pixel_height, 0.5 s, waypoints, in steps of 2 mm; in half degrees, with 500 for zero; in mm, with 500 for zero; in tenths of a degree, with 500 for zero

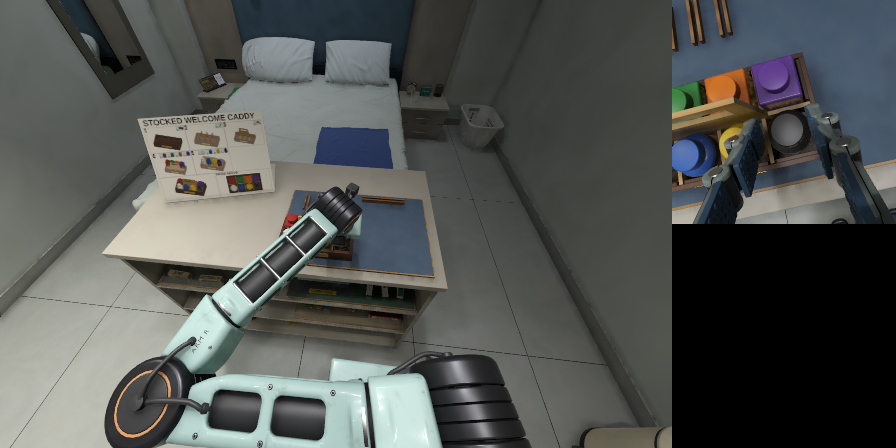R 18 565 445, 5 86 51, 99 0 -11, 43. Base. Camera 1462, 0 76 64, 100 0 0

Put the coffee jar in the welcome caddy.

R331206500506500499540 B500500500
